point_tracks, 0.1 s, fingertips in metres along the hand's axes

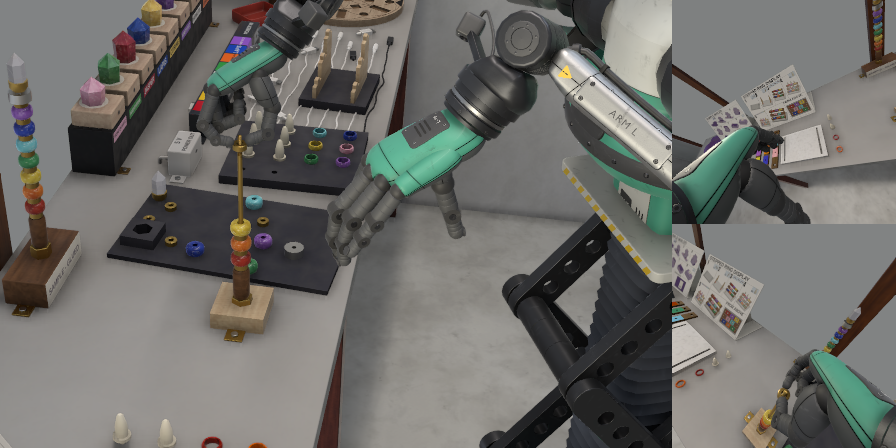R -123 -95 1386, 2 97 23, -98 6 -17, 5, tips 18 32 107, 18 60 108, 7 45 63, -10 43 56, -22 41 51. L 59 9 1043, -3 84 55, 97 -10 21, 96, tips 15 12 123, 21 -106 124, 4 -106 125, -13 -107 122, -28 -104 102. Base. Camera 1751, 4 -84 -55
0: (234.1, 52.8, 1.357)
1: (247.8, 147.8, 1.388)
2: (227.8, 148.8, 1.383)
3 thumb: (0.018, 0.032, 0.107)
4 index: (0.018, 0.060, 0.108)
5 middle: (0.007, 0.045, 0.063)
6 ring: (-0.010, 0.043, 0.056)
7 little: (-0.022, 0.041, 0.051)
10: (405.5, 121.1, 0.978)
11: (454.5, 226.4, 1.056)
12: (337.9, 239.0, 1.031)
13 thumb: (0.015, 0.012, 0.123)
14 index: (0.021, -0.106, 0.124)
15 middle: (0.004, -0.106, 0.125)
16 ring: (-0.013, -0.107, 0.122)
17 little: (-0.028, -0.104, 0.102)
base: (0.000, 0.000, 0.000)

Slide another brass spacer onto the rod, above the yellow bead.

0: (234.3, 83.7, 1.381)
1: (245.7, 176.5, 1.411)
2: (230.2, 177.3, 1.407)
3 thumb: (0.018, 0.038, 0.104)
4 index: (0.019, 0.053, 0.105)
7 little: (-0.021, 0.041, 0.051)
10: (405.3, 121.0, 0.978)
11: (454.4, 226.3, 1.056)
12: (337.8, 238.9, 1.031)
